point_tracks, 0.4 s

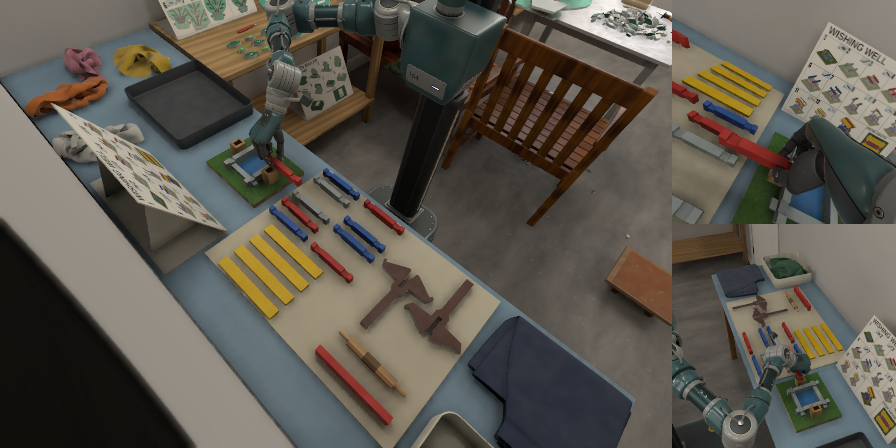R -176 -182 1000, 10 69 72, -69 57 -44, 5, tips 15 32 124, 16 60 126, 7 44 71, -9 41 64, -21 39 57. Base. Camera 835, 6 -57 -82
0: (262.8, 121.8, 0.913)
1: (276.8, 157.2, 1.005)
2: (270.0, 161.5, 0.994)
3: (0.015, 0.032, 0.124)
4: (0.016, 0.060, 0.126)
5: (0.007, 0.044, 0.071)
6: (-0.009, 0.041, 0.064)
7: (-0.021, 0.039, 0.057)
base: (0.000, 0.000, 0.000)

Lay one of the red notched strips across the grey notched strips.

0: (223.7, 109.0, 0.930)
1: (240.3, 145.5, 1.021)
2: (234.0, 149.0, 1.011)
3: (0.015, 0.034, 0.123)
4: (0.016, 0.058, 0.125)
5: (0.007, 0.044, 0.072)
